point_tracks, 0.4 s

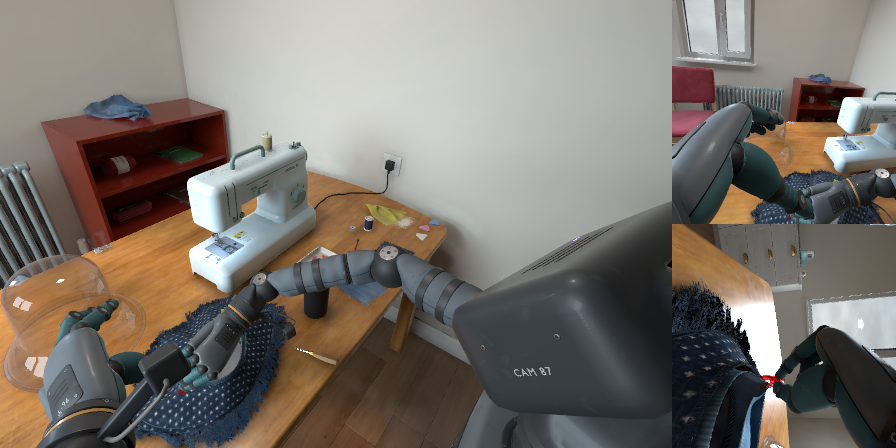R -279 291 632, -76 62 21, 1 32 -95, 0, tips 13 39 123, 17 55 125, 6 44 67, -10 40 59, -21 40 54. L -232 137 410, 4 9 100, 82 56 -8, 96, tips 15 12 123, 21 -106 124, 4 -106 125, -13 -107 122, -28 -104 102. Camera 686, 7 -84 -54
0: (229.5, 344.5, 0.607)
1: (186.9, 375.7, 0.642)
2: (182.5, 383.9, 0.623)
3: (0.013, 0.039, 0.123)
4: (0.017, 0.055, 0.125)
5: (0.006, 0.044, 0.067)
6: (-0.010, 0.040, 0.059)
7: (-0.021, 0.040, 0.054)
10: (58.0, 371.6, 0.291)
11: (180.5, 365.4, 0.406)
12: (105.6, 308.9, 0.415)
13: (0.015, 0.012, 0.123)
14: (0.021, -0.106, 0.124)
15: (0.004, -0.106, 0.125)
16: (-0.013, -0.107, 0.122)
17: (-0.028, -0.104, 0.102)

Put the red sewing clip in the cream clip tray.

0: (229.6, 342.3, 0.605)
1: (186.5, 373.6, 0.639)
2: (182.9, 382.3, 0.621)
3: (0.020, 0.069, 0.108)
4: (0.022, 0.025, 0.109)
5: (0.006, 0.044, 0.063)
6: (-0.010, 0.042, 0.056)
7: (-0.021, 0.041, 0.051)
10: (58.0, 371.6, 0.291)
11: (180.4, 365.4, 0.406)
12: (105.5, 308.9, 0.415)
